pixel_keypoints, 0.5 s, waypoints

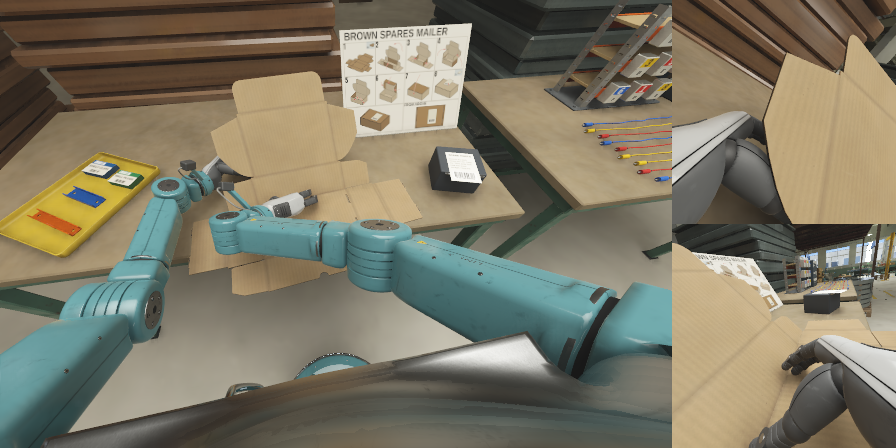R -124 -71 618, -11 -26 96, 98 -21 6, 92, tips 13 -7 124, 22 97 125, 3 104 125. L -236 -175 650, 92 -12 37, 34 73 -60, 96, tips 15 11 123, 21 -105 125, 4 -107 125. Base. Head -10 56. Camera 1310, 0 -56 -83

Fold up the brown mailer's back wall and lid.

R452474506439468508474457504t496508501i500501501m497493500 L371412498420428501414394500t500502499i500499500m500500500 B500500500
